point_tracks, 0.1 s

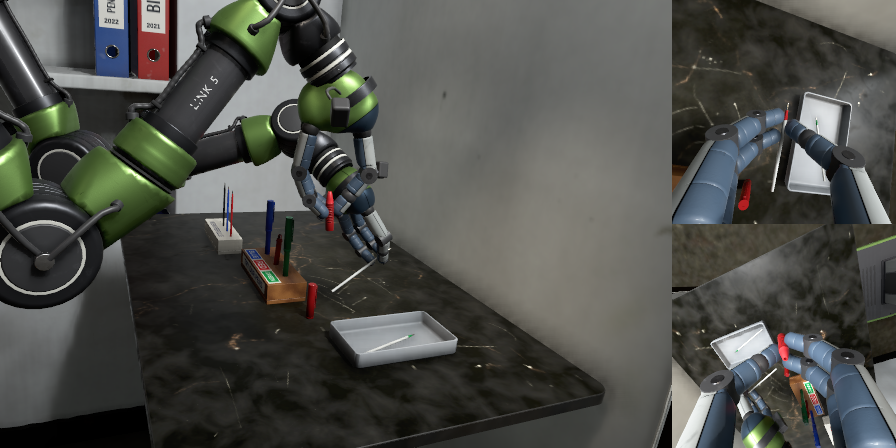R -8 -24 638, -9 95 28, -99 -5 -14, 0, tips 0 -10 145, 12 9 147, -12 5 145. L 67 47 869, 41 83 38, 51 14 -85, 1, tips 0 9 146, 12 -8 147, -12 -10 147. Base. Camera 1161, 9 -95 -29
0: (337.6, 99.4, 0.604)
1: (336.8, 203.5, 0.640)
2: (320.0, 202.5, 0.637)
3: (0.000, -0.010, 0.145)
4: (0.012, 0.009, 0.147)
5: (-0.012, 0.005, 0.145)
10: (346.5, 188.9, 0.823)
11: (380.5, 253.7, 0.860)
12: (372.8, 251.3, 0.878)
13: (0.000, 0.009, 0.146)
14: (0.012, -0.008, 0.147)
15: (-0.012, -0.010, 0.147)
base: (0.000, 0.000, 0.000)

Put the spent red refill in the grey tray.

0: (337.9, 99.6, 0.604)
1: (337.0, 203.6, 0.640)
2: (320.2, 202.7, 0.637)
3: (0.000, -0.008, 0.144)
4: (0.012, 0.004, 0.145)
10: (397.8, 209.0, 0.783)
11: (405.7, 285.1, 0.817)
12: (396.3, 281.0, 0.832)
13: (0.000, 0.007, 0.145)
14: (0.012, -0.005, 0.146)
15: (-0.012, -0.008, 0.147)
